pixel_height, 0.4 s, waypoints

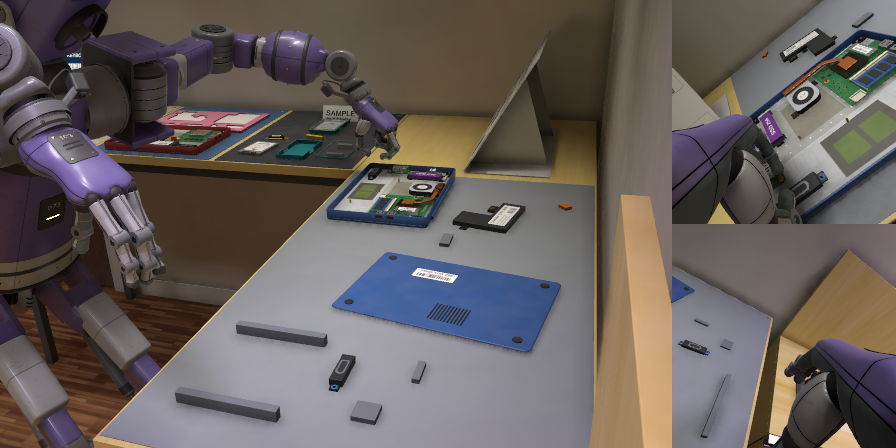R -249 295 632, 0 100 0, 82 0 -57, 96, tips 15 -12 123, 21 106 124, 4 106 125, -13 107 122. L 66 468 1456, -11 99 5, -91 -13 39, 11, tips 18 -29 107, 17 -65 108, 6 -44 69, -10 -40 63. Base. Camera 514, -2 39 92, 100 5 0

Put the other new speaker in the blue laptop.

R114254220 L374158047500500500502t499503500i499497499m500500505r500500503
